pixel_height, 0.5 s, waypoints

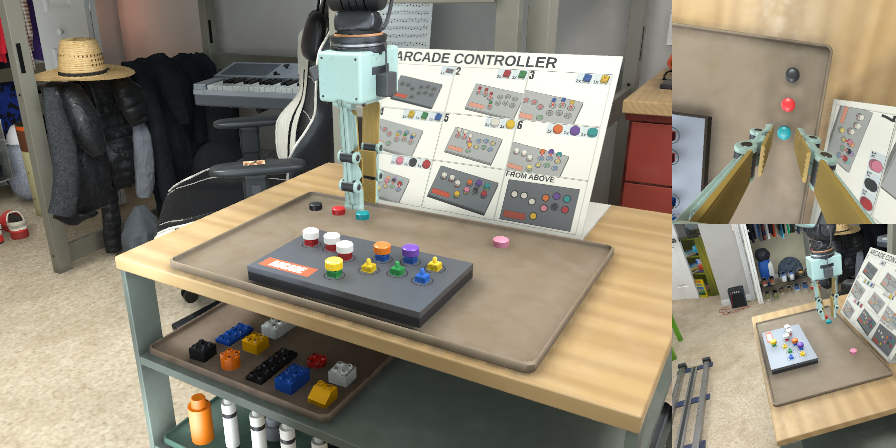R 30 365 1087, 0 100 0, 56 0 83, 35. Camera 418, -1 36 93, 100 4 0

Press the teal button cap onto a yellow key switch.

R361203031500500499500
